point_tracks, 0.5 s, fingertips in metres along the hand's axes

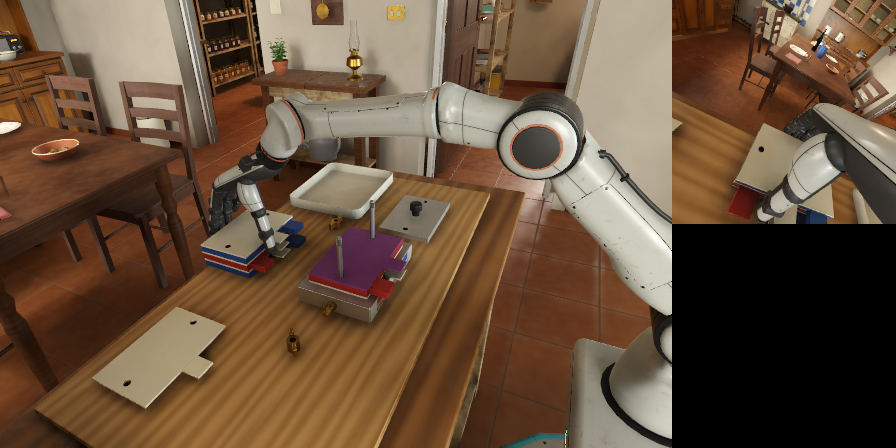R -205 23 934, -1 91 42, -85 -23 48, 136, tips 21 -14 176, 30 147 177, 5 147 178, -18 148 172, -39 146 146. Base. Camera 566, -5 -85 -52
0: (236.0, 181.5, 0.883)
1: (268.5, 242.6, 0.896)
2: (215.5, 225.3, 0.971)
3 thumb: (0.021, -0.014, 0.176)
4 index: (0.030, 0.147, 0.177)
5 middle: (0.005, 0.147, 0.178)
6 ring: (-0.018, 0.148, 0.172)
7 little: (-0.039, 0.146, 0.146)
base: (0.000, 0.000, 0.000)

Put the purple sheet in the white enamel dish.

0: (241.1, 159.8, 0.847)
1: (274.8, 223.9, 0.859)
2: (219.3, 207.6, 0.935)
3 thumb: (0.022, -0.013, 0.176)
4 index: (0.030, 0.147, 0.178)
7 little: (-0.040, 0.147, 0.146)
